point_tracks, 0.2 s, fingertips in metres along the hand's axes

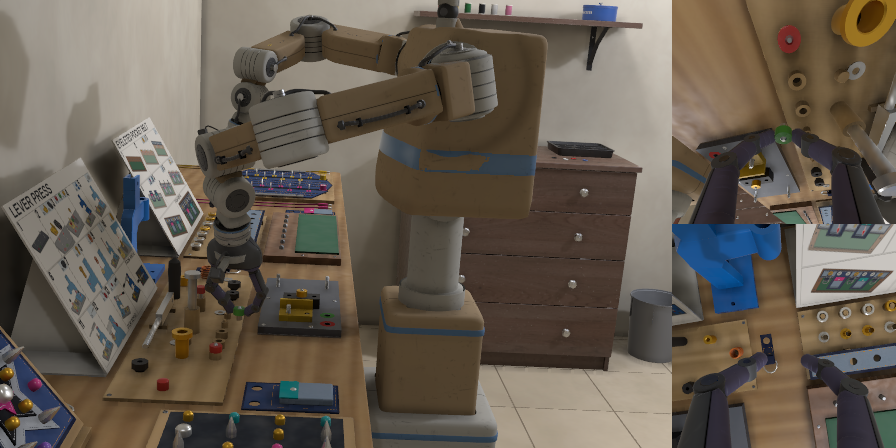R -261 -56 1873, -33 91 24, 17 -19 97, 38, tips 0 -28 145, 0 27 146. L -168 144 1462, 0 83 55, -98 -12 18, 15, tips 0 15 145, 0 -16 146. Base. Camera 562, 5 -97 -24
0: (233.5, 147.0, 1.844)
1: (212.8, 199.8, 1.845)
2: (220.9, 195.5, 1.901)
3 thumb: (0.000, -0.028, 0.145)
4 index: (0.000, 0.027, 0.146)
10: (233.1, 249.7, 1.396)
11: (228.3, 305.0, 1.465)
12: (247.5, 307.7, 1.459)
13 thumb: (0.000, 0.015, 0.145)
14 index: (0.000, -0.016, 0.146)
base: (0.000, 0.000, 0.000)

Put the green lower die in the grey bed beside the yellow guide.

0: (233.7, 146.9, 1.844)
1: (213.0, 199.7, 1.845)
2: (221.0, 195.4, 1.901)
4 index: (0.000, 0.028, 0.146)
10: (263.8, 241.2, 1.410)
11: (265.0, 297.2, 1.478)
12: (275.4, 299.4, 1.471)
13 thumb: (0.000, 0.000, 0.139)
14 index: (0.000, 0.006, 0.136)
